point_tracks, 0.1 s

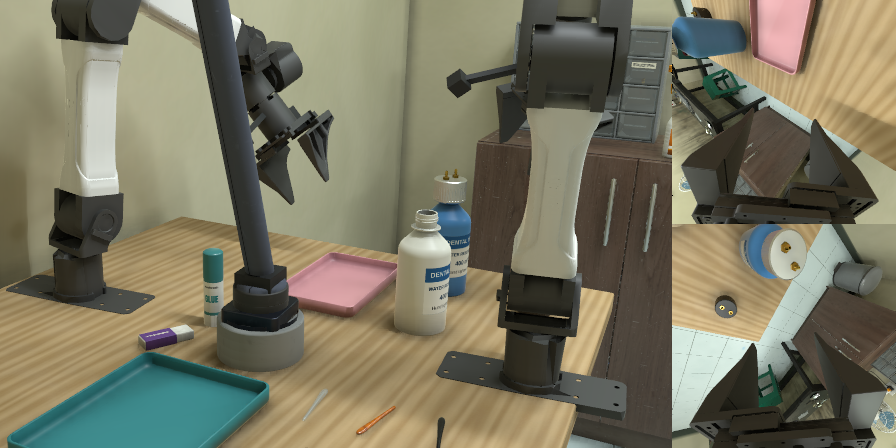R 244 -98 1029, 5 75 66, -31 -61 72, 75. L -47 -59 1197, 60 79 14, -71 44 55, 75. Camera 403, 3 -96 -29
0: (527.2, 70.6, 0.950)
1: (535.0, 169.5, 0.995)
2: (500.5, 130.8, 1.064)
10: (257.5, 123.0, 1.179)
11: (283.9, 199.2, 1.223)
12: (326.0, 171.0, 1.170)

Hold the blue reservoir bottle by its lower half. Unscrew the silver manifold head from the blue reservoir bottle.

0: (518.0, 66.2, 0.947)
1: (531.1, 163.7, 0.995)
2: (487.1, 127.8, 1.059)
10: (276.0, 124.8, 1.184)
11: (307.2, 199.0, 1.225)
12: (339.8, 174.2, 1.154)
